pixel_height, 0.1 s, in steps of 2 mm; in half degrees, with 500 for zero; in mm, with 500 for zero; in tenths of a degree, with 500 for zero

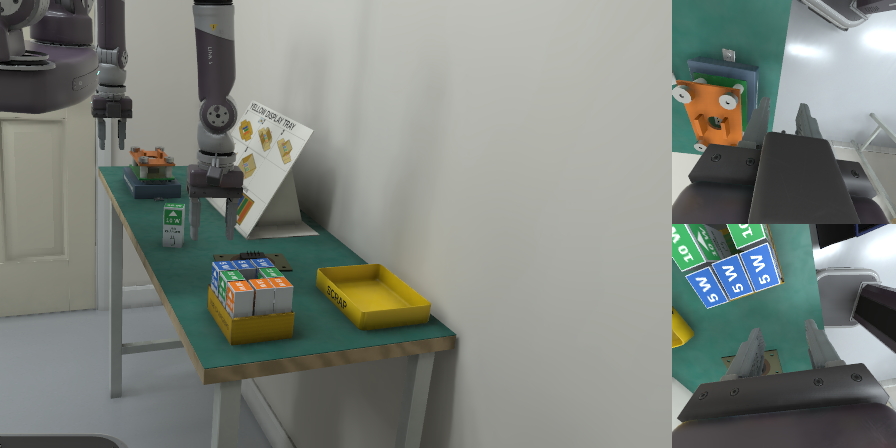R -186 434 1223, -1 100 1, -95 -1 -32, 54. L -540 419 1778, 0 100 1, -91 1 -40, 37. Base. Camera 1367, 3 31 95, 99 -10 0

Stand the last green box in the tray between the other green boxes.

R201219467500507500500 L111143474 B500500500
